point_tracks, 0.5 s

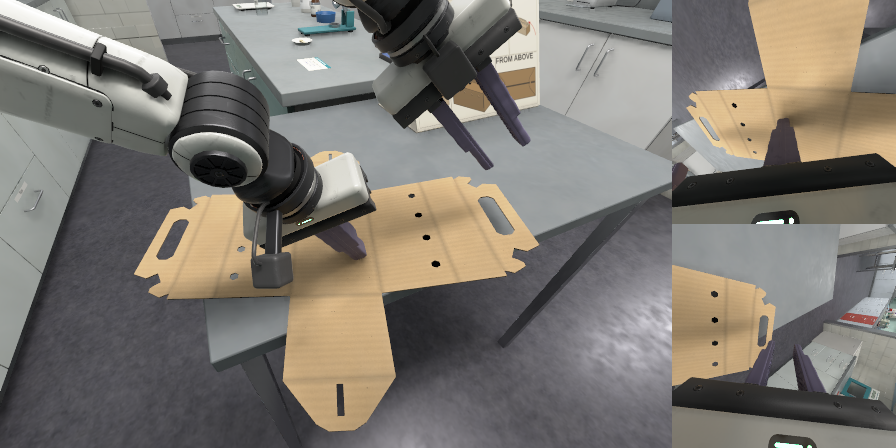R 203 -96 362, 72 48 50, 69 -54 -48, 34. L 29 35 418, 42 39 82, -89 35 29, 0. Base. Head -5 44. Camera 335, 0 -72 -69
0: (447.9, 74.0, 0.301)
1: (478.5, 159.3, 0.375)
2: (520.9, 130.0, 0.349)
10: (315.5, 213.0, 0.320)
11: (348.9, 250.0, 0.421)
12: (361.6, 245.4, 0.416)
base: (0.000, 0.000, 0.000)
head: (-0.089, 0.767)

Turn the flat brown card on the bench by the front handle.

0: (463.6, 66.6, 0.292)
1: (468.9, 163.8, 0.375)
2: (513.8, 141.9, 0.355)
10: (305.4, 199.1, 0.309)
11: (330.4, 245.7, 0.414)
12: (363.2, 234.1, 0.401)
head: (-0.092, 0.766)
